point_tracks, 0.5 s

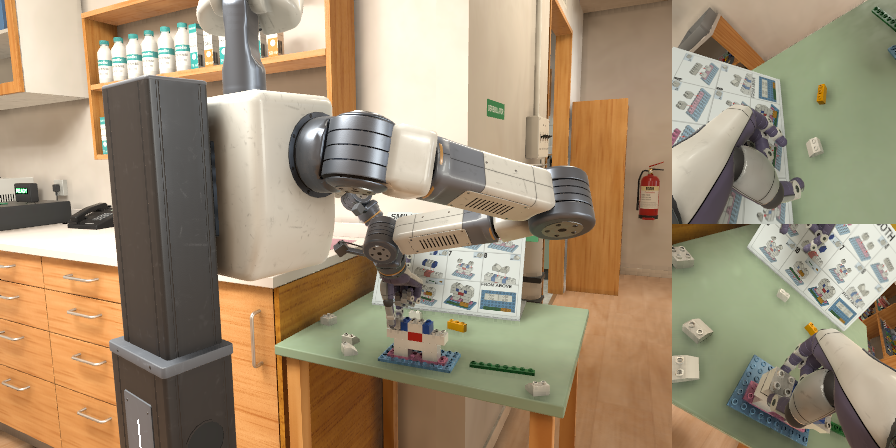R 131 208 1088, 4 99 14, 45 -14 88, 14, tips 16 27 124, 15 67 125, 7 45 62, -10 43 56, -22 42 50. L 161 118 1359, 3 99 13, -98 0 19, 28, tips 16 -17 124, 15 -76 125, 6 -43 74, -10 -40 66, -21 -40 59. Base. Camera 447, -3 -99 -14
0: (393.7, 264.2, 1.071)
1: (392.1, 320.1, 1.073)
2: (397.3, 315.3, 1.103)
3: (0.016, 0.027, 0.124)
4: (0.015, 0.067, 0.125)
5: (0.007, 0.045, 0.062)
6: (-0.010, 0.043, 0.056)
7: (-0.022, 0.042, 0.050)
10: (393.2, 222.5, 1.343)
11: (385.0, 265.8, 1.363)
12: (402.6, 266.0, 1.354)
13: (0.016, -0.017, 0.124)
14: (0.015, -0.076, 0.125)
15: (0.006, -0.043, 0.074)
16: (-0.010, -0.040, 0.066)
17: (-0.021, -0.040, 0.059)
base: (0.000, 0.000, 0.000)

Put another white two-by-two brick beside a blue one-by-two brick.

0: (393.8, 269.6, 1.072)
1: (393.2, 324.4, 1.080)
2: (396.3, 321.5, 1.098)
3: (0.021, 0.068, 0.104)
4: (0.023, 0.026, 0.104)
5: (0.007, 0.044, 0.063)
7: (-0.021, 0.041, 0.051)
10: (393.3, 222.7, 1.343)
11: (385.1, 265.9, 1.364)
12: (402.6, 266.2, 1.354)
14: (0.015, -0.077, 0.125)
17: (-0.022, -0.039, 0.059)
